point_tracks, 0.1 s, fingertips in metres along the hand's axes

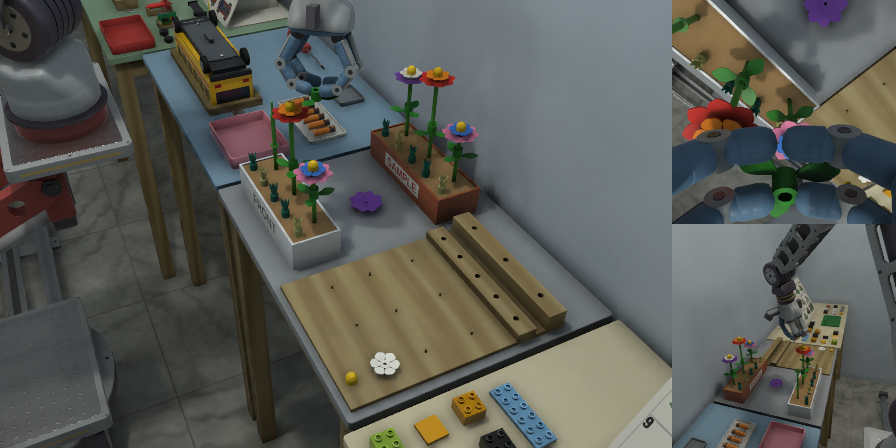R -25 -196 996, -5 89 46, 96 17 -23, 2, tips 18 -11 127, 18 7 127, -18 14 130, -18 -13 130. Base. Camera 734, 0 -77 -64
0: (321.3, 9.9, 0.941)
1: (311.2, 91.6, 0.998)
2: (325.0, 93.5, 0.993)
3 thumb: (0.018, -0.011, 0.127)
4 index: (0.018, 0.007, 0.127)
5 middle: (-0.018, 0.014, 0.130)
6 ring: (-0.018, -0.013, 0.130)
base: (0.000, 0.000, 0.000)

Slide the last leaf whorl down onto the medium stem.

0: (291.7, 0.9, 0.972)
1: (280.5, 79.5, 1.032)
2: (292.8, 82.5, 1.024)
3 thumb: (0.018, -0.011, 0.128)
4 index: (0.018, 0.008, 0.126)
5 middle: (-0.018, 0.008, 0.126)
6 ring: (-0.018, -0.007, 0.127)
